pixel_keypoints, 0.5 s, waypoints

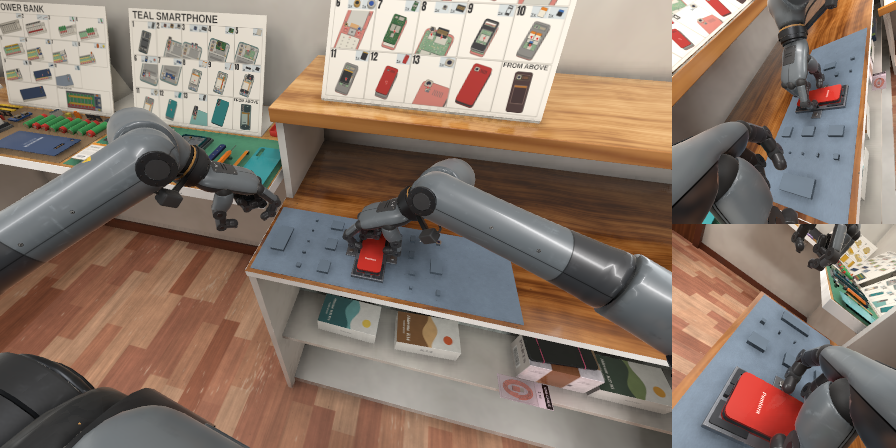R 78 55 635, 0 71 70, -92 -27 27, 26, tips 17 17 108, 27 74 108, 6 45 64, -14 43 56. L -165 -5 566, -1 71 71, -86 36 -37, 25, tips 17 -18 108, 27 -75 109, 6 -44 75, -13 -40 67. Base. Camera 506, 0 -71 -71

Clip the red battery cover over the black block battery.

R541475504547543501524532504t500499500i500501500m500500500r500500500 L398416504402501503424488503t500500500i500500500m500500500r500500500 B500500501
